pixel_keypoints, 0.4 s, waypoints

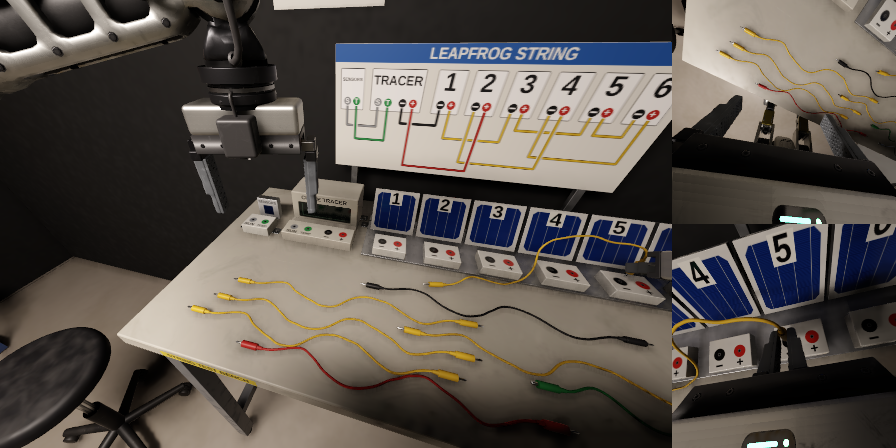R 623 92 477, 18 16 97, 97 16 -20, 11. L -93 -29 310, 0 80 60, 100 0 0, 110. Base. Head 0 37. Camera 439, 0 -80 -60

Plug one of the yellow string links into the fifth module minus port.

R872571505794565502806569506 L409317500 B500500500
